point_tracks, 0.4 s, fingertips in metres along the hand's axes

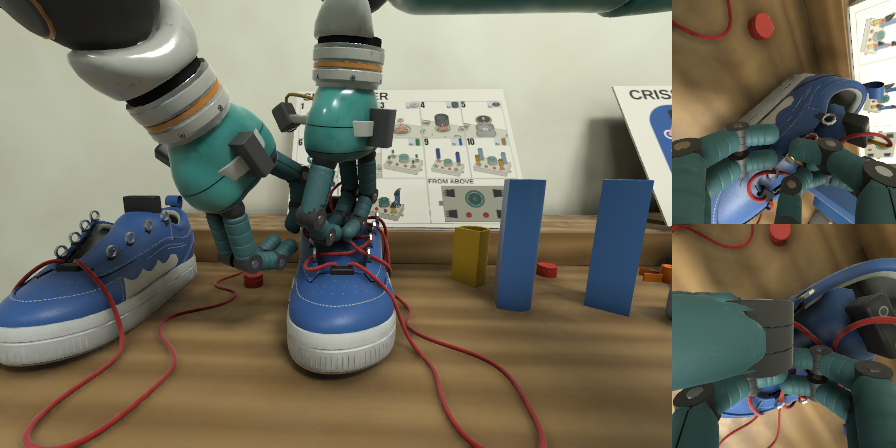R 0 15 313, -6 91 41, 51 -32 80, 0, tips 0 -6 130, 12 6 131, -12 3 130. L -48 16 313, 35 61 71, 43 -78 45, 8, tips 0 13 129, 12 -12 131, -12 -12 131. Base. Head 0 10. Camera 158, 0 -98 -17
0: (343.4, 118.9, 0.265)
1: (330.4, 240.8, 0.305)
2: (339.9, 234.1, 0.321)
3 thumb: (0.000, -0.006, 0.130)
4 index: (0.012, 0.006, 0.131)
5 middle: (-0.012, 0.003, 0.130)
10: (219.5, 149.8, 0.227)
11: (296.7, 227.6, 0.319)
12: (283.5, 248.6, 0.307)
13 thumb: (0.000, 0.013, 0.129)
14 index: (0.012, -0.012, 0.131)
15 middle: (-0.012, -0.012, 0.131)
base: (0.000, 0.000, 0.000)
head: (0.000, 0.175)

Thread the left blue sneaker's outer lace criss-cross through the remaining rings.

0: (330.9, 122.1, 0.263)
1: (319.5, 244.1, 0.304)
2: (329.6, 237.2, 0.320)
3 thumb: (0.000, -0.004, 0.129)
4 index: (0.012, 0.003, 0.130)
5 middle: (-0.012, 0.003, 0.129)
10: (229.0, 153.2, 0.229)
11: (302.5, 230.5, 0.321)
12: (290.9, 249.4, 0.309)
13 thumb: (0.000, 0.012, 0.130)
14 index: (0.012, -0.010, 0.131)
15 middle: (-0.012, -0.011, 0.131)
head: (0.002, 0.175)
